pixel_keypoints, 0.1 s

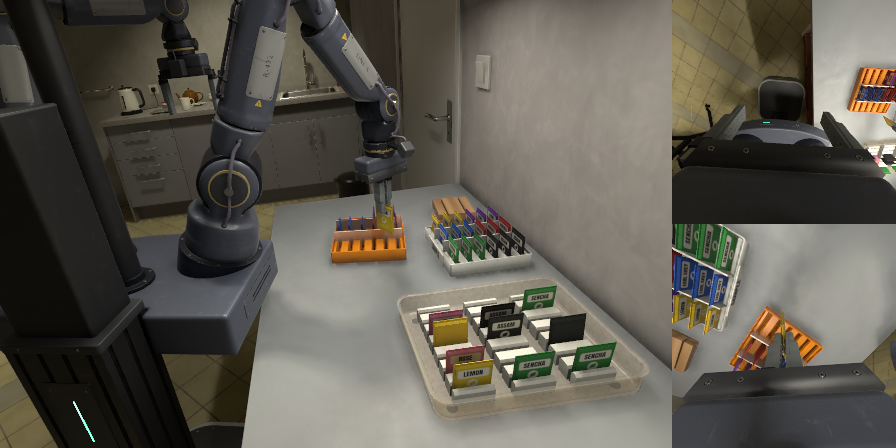R 107 -39 907, 11 90 41, -81 32 -50, 5. L -354 -291 1013, 10 90 41, 99 -4 -17, 110. Base. Camera 500, -11 -90 -41

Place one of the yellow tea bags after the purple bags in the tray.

R536389545545461542534466543 L346248500 B500500500
